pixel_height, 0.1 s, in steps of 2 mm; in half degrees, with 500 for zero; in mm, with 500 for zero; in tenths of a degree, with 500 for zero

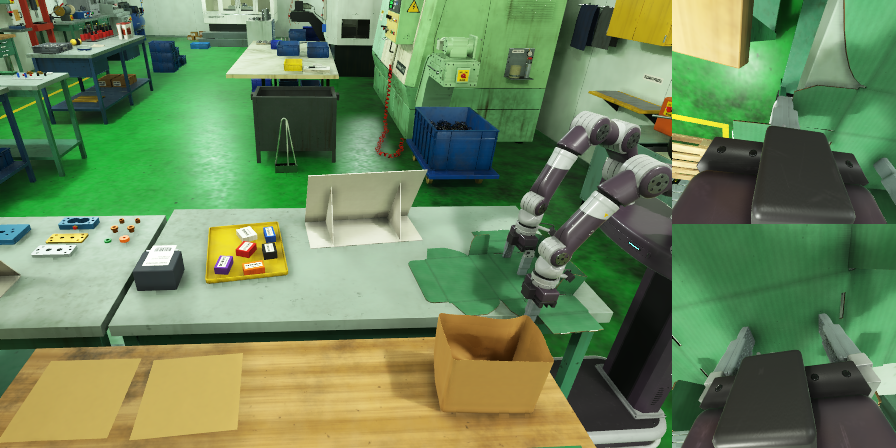R 620 829 1229, -7 100 -1, -13 0 99, 94. L 572 839 965, -7 100 -1, -14 0 99, 0. Base. Camera 1695, 1 49 87, 100 -2 0

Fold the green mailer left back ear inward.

R513264428500500501501 L529313433506500502501 B500500500
